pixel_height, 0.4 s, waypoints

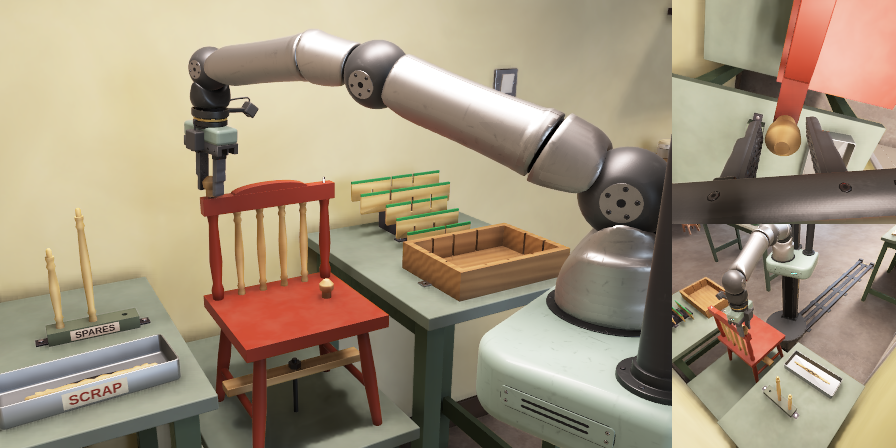R -245 302 1187, -7 100 4, 71 8 -70, 39. Base. Camera 585, 0 30 95, 100 1 0

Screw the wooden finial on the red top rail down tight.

R210185283507398496500 B500500500
